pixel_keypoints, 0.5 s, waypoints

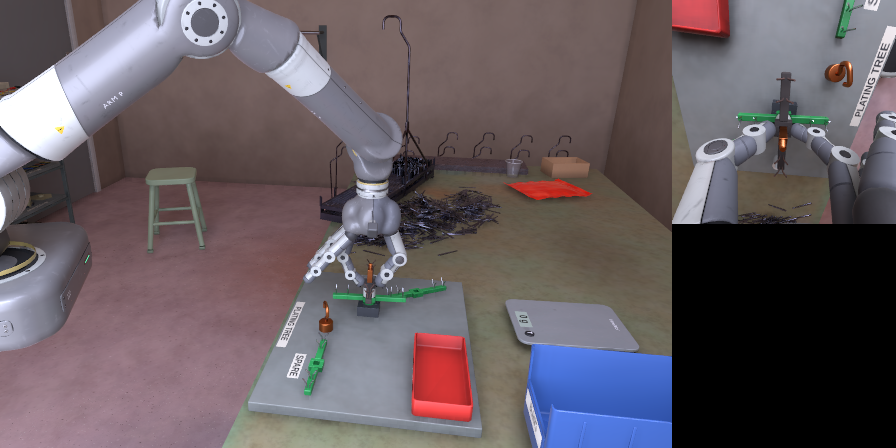R 68 107 1061, -1 93 36, -100 -4 8, 19, tips 0 -24 176, 30 119 162, 0 19 178, -30 120 161. Base. Camera 574, 1 -93 -36

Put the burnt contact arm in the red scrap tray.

R536453477540541478528539477t500508497i500489508m500488496r500485510 B500500500
